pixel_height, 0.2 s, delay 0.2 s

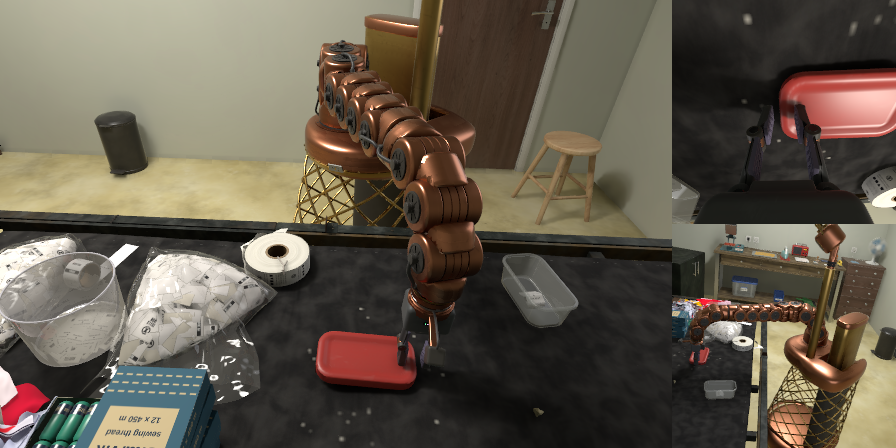R 140 580 443, -7 100 0, -100 -7 6, 27. Camera 608, 1 57 82, 100 -1 0

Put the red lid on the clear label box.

R413356026501500499479
